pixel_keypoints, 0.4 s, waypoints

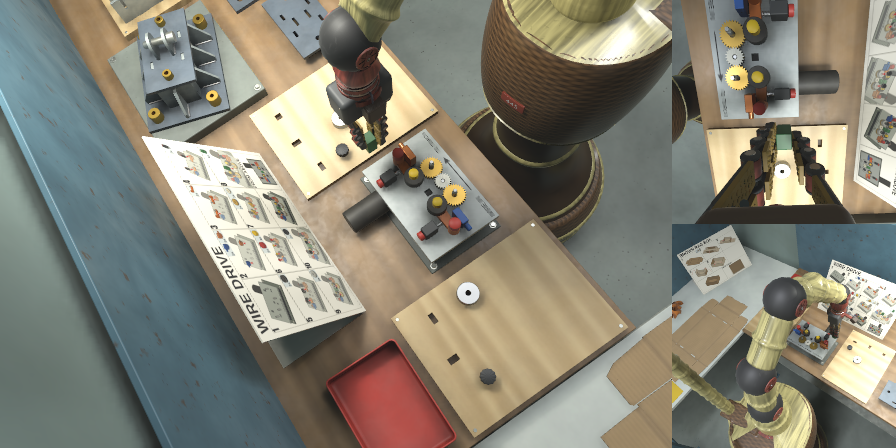R 58 -159 949, 14 30 94, -82 57 -6, 19. Camera 1007, -15 -31 -94

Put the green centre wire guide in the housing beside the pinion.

R578350447585393452571407453
